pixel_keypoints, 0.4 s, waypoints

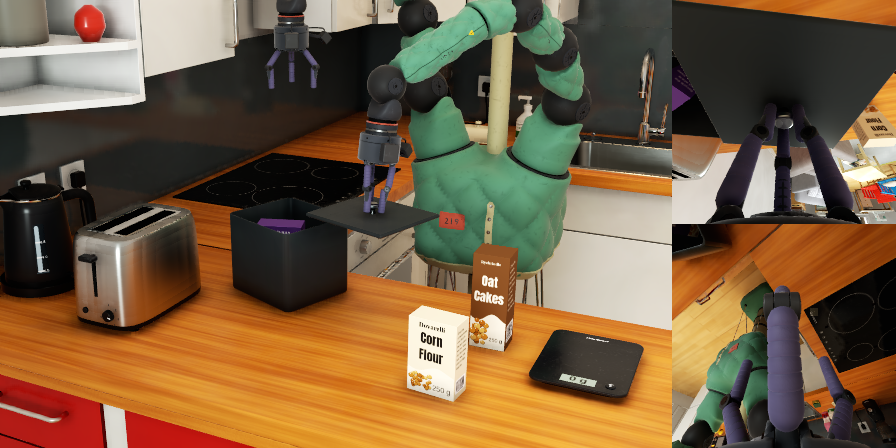R -106 -334 2155, 0 95 32, -90 -14 42, 102. L 74 -37 1793, -10 97 20, 98 14 -16, 22. Camera 770, 0 -95 -32

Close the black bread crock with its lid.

R455219500478296500434291500 L481366547480450547470448546
